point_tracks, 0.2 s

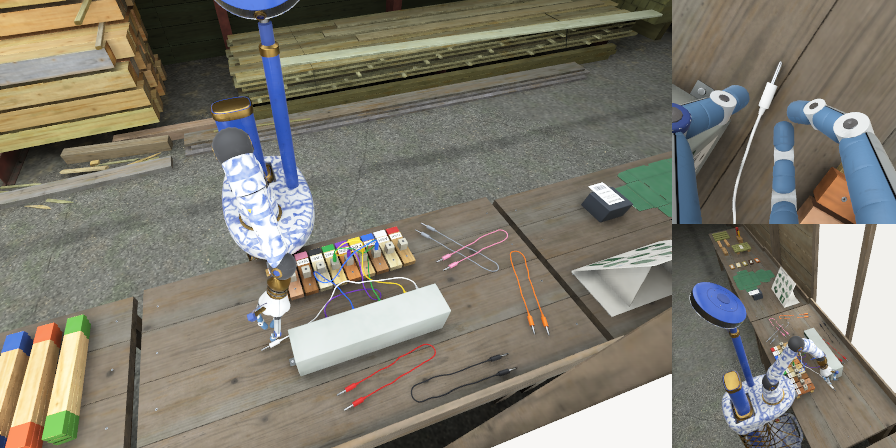R -203 314 1049, -24 81 54, -39 -59 70, 26, tips 0 -40 146, 10 6 147, -10 6 146. Base. Camera 1092, -3 -64 -77
0: (274.4, 298.4, 0.985)
1: (270.6, 331.4, 1.033)
2: (266.8, 319.4, 1.066)
3: (0.000, -0.040, 0.146)
4: (0.010, 0.006, 0.147)
5: (-0.010, 0.006, 0.146)
base: (0.000, 0.000, 0.000)

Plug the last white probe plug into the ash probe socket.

0: (277.1, 302.5, 1.004)
1: (273.8, 334.6, 1.054)
2: (268.5, 322.9, 1.084)
5: (-0.011, 0.006, 0.146)
base: (0.000, 0.000, -0.001)
